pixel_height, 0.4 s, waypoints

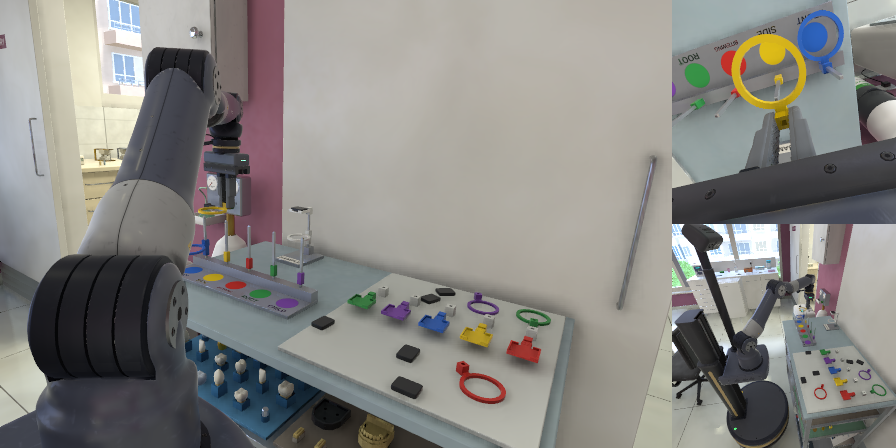R -260 194 966, -1 100 -1, -84 0 55, 13. Base. Camera 383, 1 24 97, 100 -4 0

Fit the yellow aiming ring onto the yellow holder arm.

R225213163500500500487
